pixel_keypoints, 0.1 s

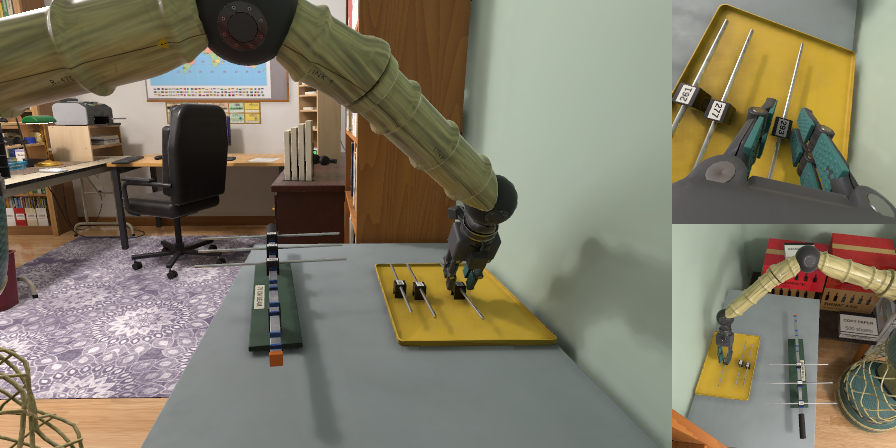R 260 109 893, 0 65 76, 100 -1 1, 30. Camera 383, 0 -97 -25

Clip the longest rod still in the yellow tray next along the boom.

R636523501617576501626575501
